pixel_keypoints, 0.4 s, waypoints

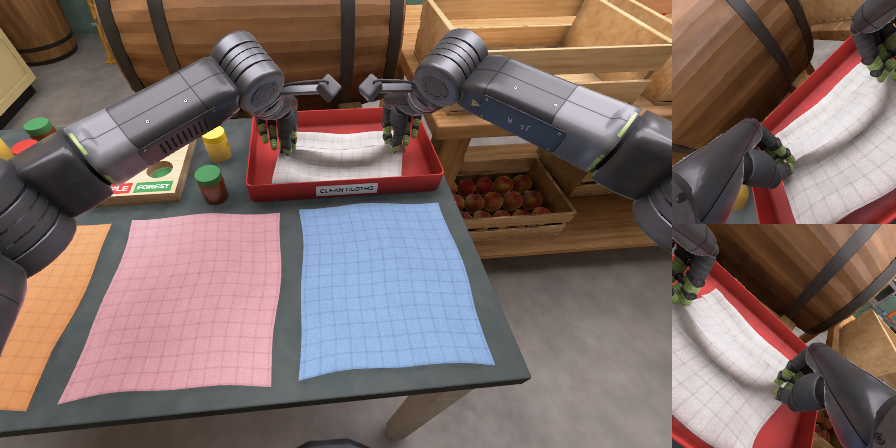R 110 -158 644, -1 62 78, -21 -77 61, 0, tips 14 38 125, 22 51 126, 1 51 127, -13 46 122, -28 49 109. L -91 -148 632, -1 63 78, -7 78 -62, 0, tips 15 -40 124, 22 -51 126, 4 -50 125, -13 -47 121, -28 -49 109. Base. Head -3 42. Camera 443, 1 -63 -78

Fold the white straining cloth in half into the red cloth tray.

R569257446560360450555348457t506537482i497482491m504488493r500500500l500500500 L441261445t504468484i497519491m501508496r500500500l500499500 B500500500
